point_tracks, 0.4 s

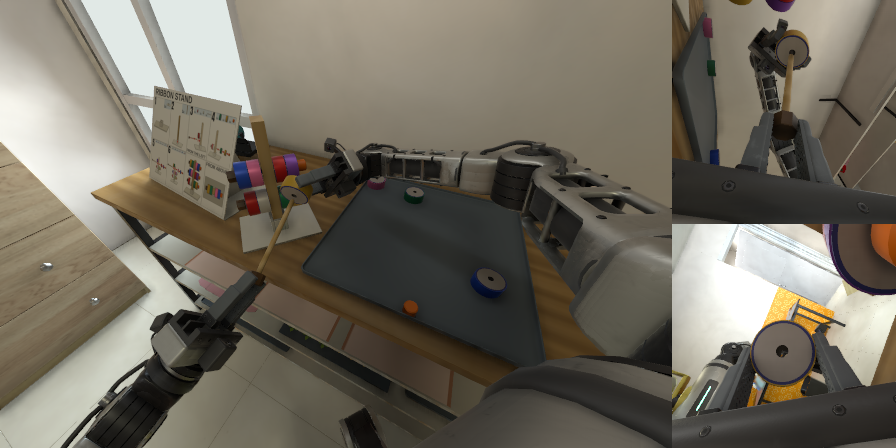R -71 -68 432, -79 38 -48, -39 30 87, 56. L -131 93 351, 61 -73 32, -11 -48 -87, 22. Base. Head -23 42. Camera 414, 0 -74 -67
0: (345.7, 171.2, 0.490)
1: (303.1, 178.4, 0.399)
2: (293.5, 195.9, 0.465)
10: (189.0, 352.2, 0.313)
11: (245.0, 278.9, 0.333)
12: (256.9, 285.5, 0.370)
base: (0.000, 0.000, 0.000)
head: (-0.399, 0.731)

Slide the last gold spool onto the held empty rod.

0: (343.2, 180.1, 0.480)
1: (298.3, 190.8, 0.394)
2: (290.3, 204.9, 0.451)
10: (189.0, 352.2, 0.313)
11: (248.4, 280.8, 0.343)
12: (254.0, 283.9, 0.360)
